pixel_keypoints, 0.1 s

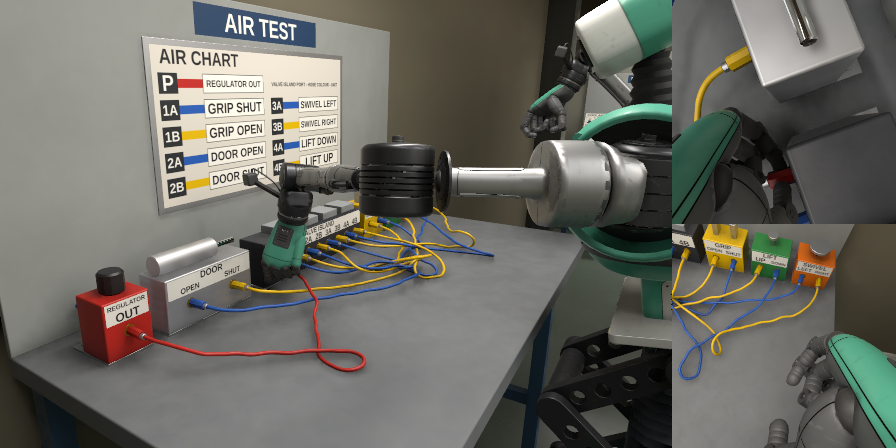R 527 -219 1248, -7 98 -18, -65 9 75, 20, tips 16 22 106, 17 72 108, 6 43 74, -10 40 66, -22 40 59. L -114 99 1029, 3 57 82, 37 -77 52, 0, tips 15 -35 105, 19 -57 108, 7 -45 63, -10 -43 56, -22 -42 51. Base. Camera 404, 0 -96 -27

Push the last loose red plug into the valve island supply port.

R704304501714367499695374503t500499500i500500500m500500500r500500500l500500500 L435521503444563501441571505t506477485i505523483m500500500r500500500l501501501 B500500500
